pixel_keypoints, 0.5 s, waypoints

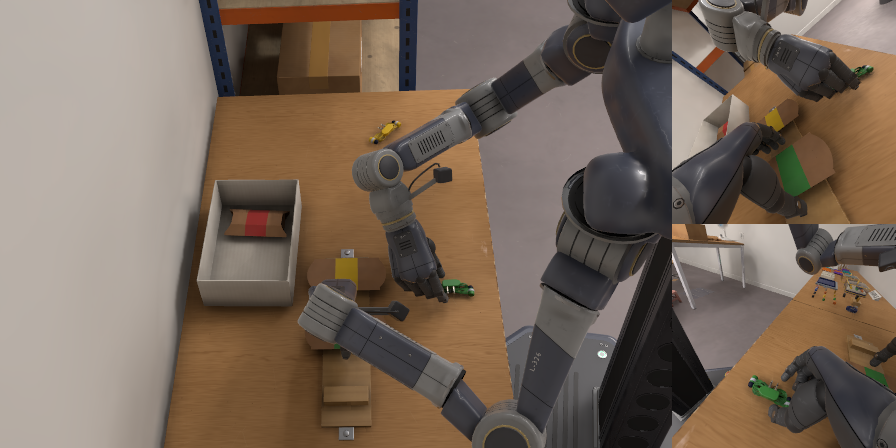R 185 107 1497, 47 56 68, 4 76 -65, 24, tips 15 20 125, 15 73 126, 7 44 75, -10 40 66, -21 39 59. L 17 173 1440, 6 64 76, -2 77 -64, 85, tips 15 3 125, 21 -96 125, 4 -96 125, -13 -96 122, -28 -98 106. Base. Camera 1993, -5 -65 -76

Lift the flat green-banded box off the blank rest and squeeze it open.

R576540506602581504604607507t500505500i500495500m500500500r500500499l500500500 L505594506509693507509619504t500497500i500505500m500504500r500503500l501503501 B500500500
